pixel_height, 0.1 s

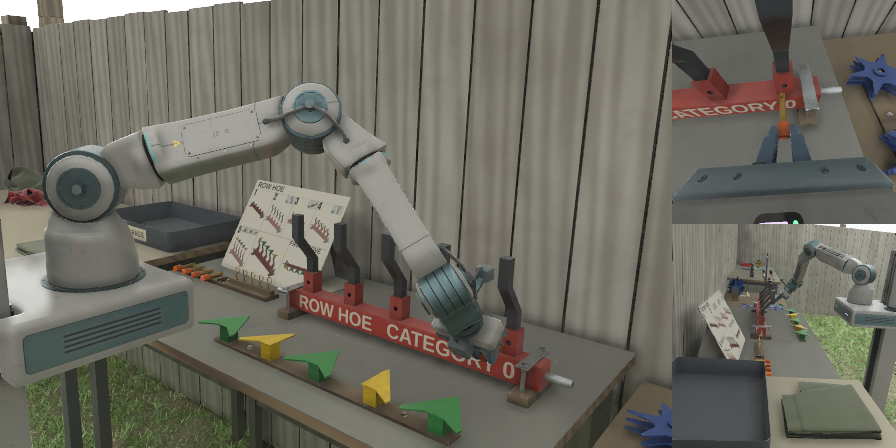R 275 452 985, 46 71 54, 76 1 -65, 16. Base. Camera 552, 0 22 98, 100 -2 0

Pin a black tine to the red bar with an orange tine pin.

R484352101500500500484 B500500500
